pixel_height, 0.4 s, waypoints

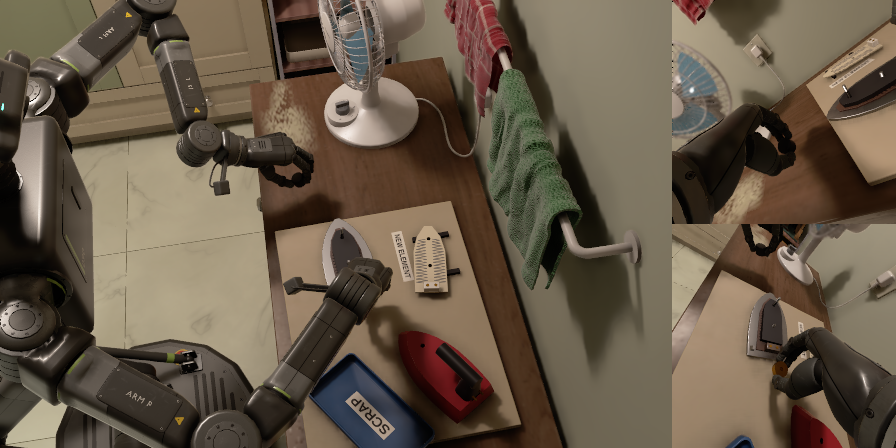R -36 1279 734, 1 100 0, 20 0 98, 19, tips 16 30 124, 24 65 125, 6 63 125, -10 43 56, -22 42 51. L -159 1270 1012, 37 93 8, -91 37 -19, 20, tips 15 -29 124, 23 -63 125, 6 -65 125, -10 -41 61, -21 -40 56. Camera 1343, -5 82 58, 100 6 0

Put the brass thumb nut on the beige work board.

R364319034500523500485t500506499i499495499m500497499r500499501l500500500 L297178073500500500483t501485496i499507499m499508497r500500497l500500499
